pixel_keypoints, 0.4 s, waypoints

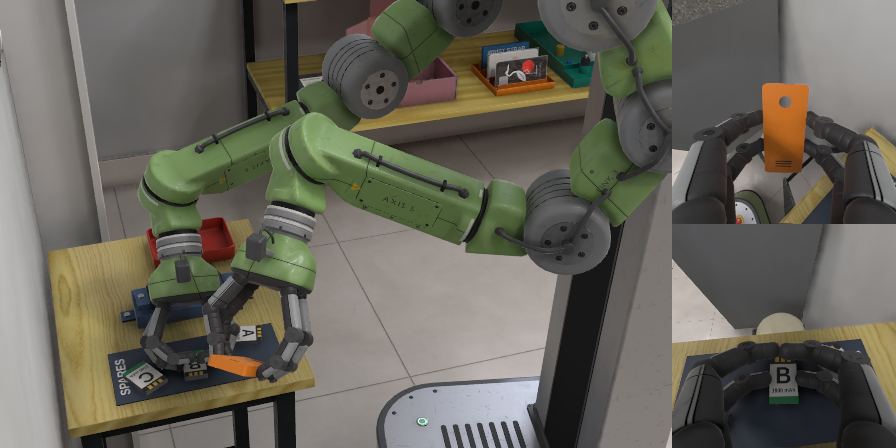R -185 192 1280, 15 98 -16, -98 11 -19, 0, tips 18 -11 126, 18 4 123, -18 19 129, -18 -21 129. L -101 157 1105, -28 95 -13, -92 -23 31, 40, tips 18 28 146, 18 -28 146, -18 -27 146, -18 28 146. Base. Camera 1552, 1 -82 -57

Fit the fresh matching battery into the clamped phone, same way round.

R348580499374711500344717497t500493505i500514508m500498502r500506503 L441554500393697498428713502t500479493i500530489m500530489r500468488 B500500500
